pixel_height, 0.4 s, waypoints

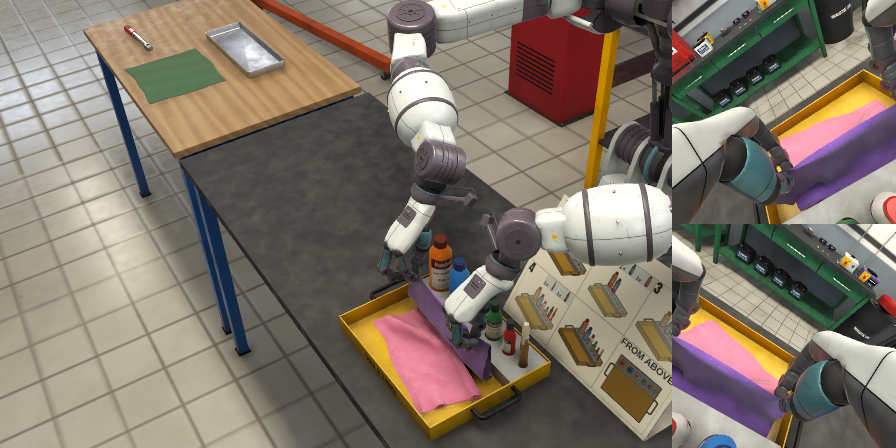R 66 1140 1234, 12 99 7, -86 14 -49, 4, tips 17 57 152, 30 69 155, 6 93 154. L 165 1158 1055, 12 99 7, 87 -14 48, 0, tips 22 -52 152, 30 -70 154, 6 -67 152. Base. Camera 1288, -6 63 78, 100 9 0

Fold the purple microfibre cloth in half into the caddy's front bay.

R416257178499500500496t505509497i499490496m500500500 L474319165500500500501t501493498i500508497m500500500 B500500500
